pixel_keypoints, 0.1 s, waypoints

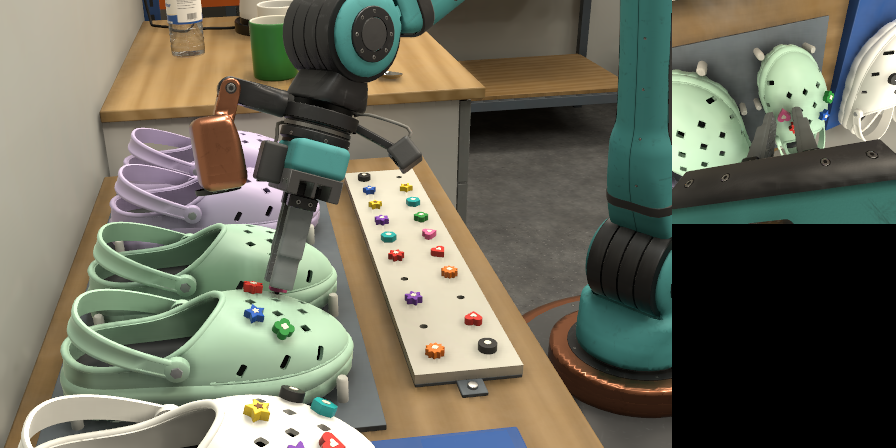R -50 44 766, -25 97 3, 22 9 -97, 23. Camera 446, -3 -91 -41

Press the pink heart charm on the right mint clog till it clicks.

R478371499442557499450567499
